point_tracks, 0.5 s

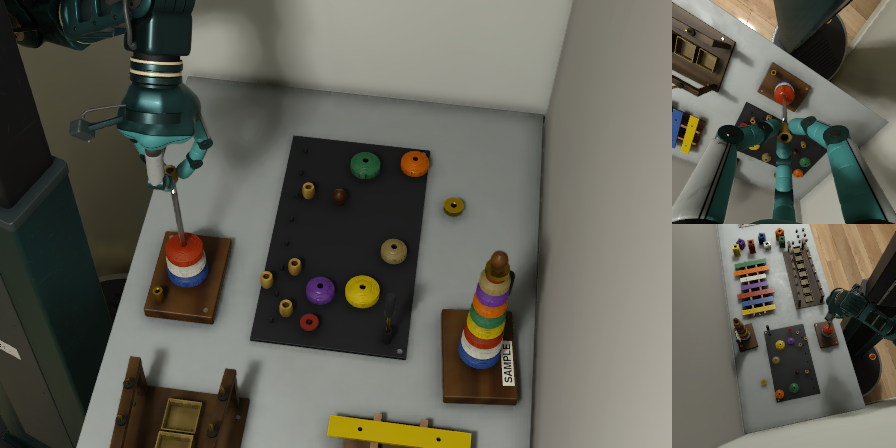R -207 -64 1392, -1 59 81, 12 -80 59, 13, tips 0 -14 152, 13 8 152, -14 8 152. Base. Camera 1332, 1 -59 -81
0: (157.0, 106.2, 1.296)
1: (165.7, 181.9, 1.382)
2: (171.3, 161.3, 1.402)
3: (0.000, -0.014, 0.152)
4: (0.013, 0.008, 0.152)
5: (-0.014, 0.008, 0.152)
base: (0.000, 0.000, 0.000)

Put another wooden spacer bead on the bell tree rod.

0: (157.4, 147.6, 1.322)
1: (170.7, 202.3, 1.425)
2: (173.7, 188.4, 1.434)
3: (0.000, -0.007, 0.148)
4: (0.003, 0.002, 0.147)
5: (-0.005, 0.003, 0.147)
base: (0.000, 0.000, 0.001)
